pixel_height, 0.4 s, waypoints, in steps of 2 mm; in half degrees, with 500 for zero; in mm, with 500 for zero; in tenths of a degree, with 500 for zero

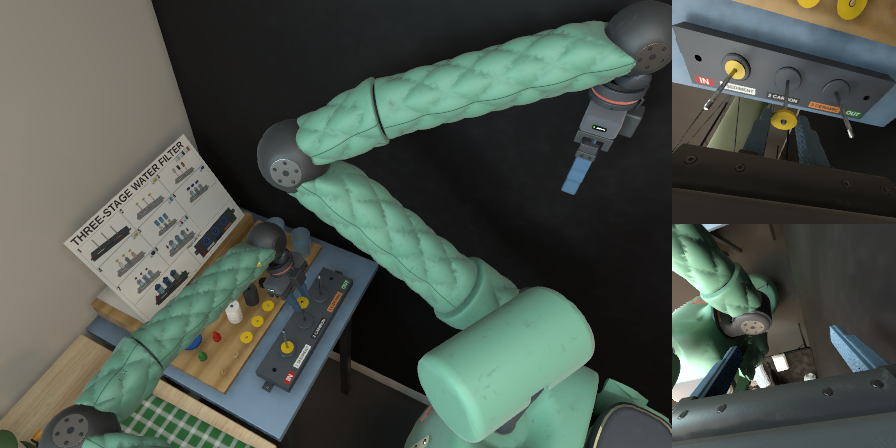R 377 536 569, 0 100 0, 51 0 86, 110. L -107 1047 628, 30 94 -16, 46 0 89, 31. Base. Camera 2059, -1 77 64, 100 2 0

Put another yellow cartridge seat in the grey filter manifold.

R580161761500500500500 L301311477500500500497 B500500500
